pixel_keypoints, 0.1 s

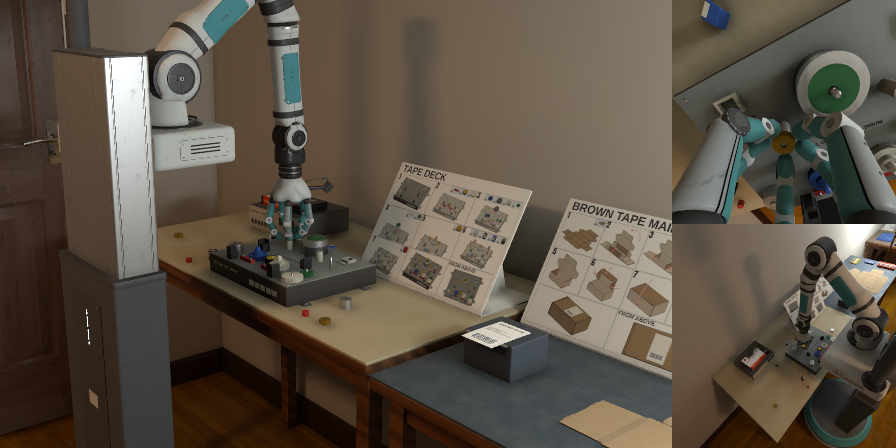R -116 24 2160, -1 97 26, -65 19 -73, 29, tips 0 -20 144, 21 -1 143, 12 17 145, -15 23 147, -17 -14 144. Base. Camera 1484, 0 -96 -26

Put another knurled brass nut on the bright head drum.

R450435500457500500443506500t500498501i501497501m501502502r502497500l497503502 B500500500
